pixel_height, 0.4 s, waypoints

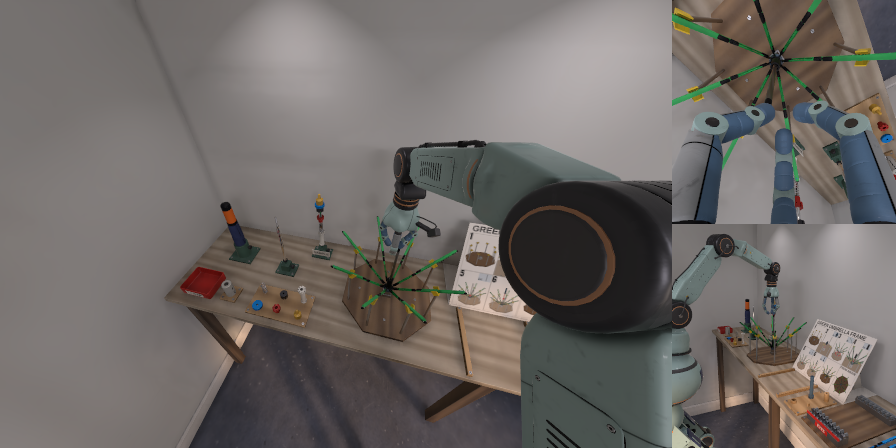R 167 474 438, -1 100 0, -98 -1 -19, 21, tips 0 -18 146, 16 9 147, -16 9 147. Base. Camera 740, 0 67 75, 100 0 0

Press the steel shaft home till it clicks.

R394250240500500500501t500499502i500500500m500500500 B500500500
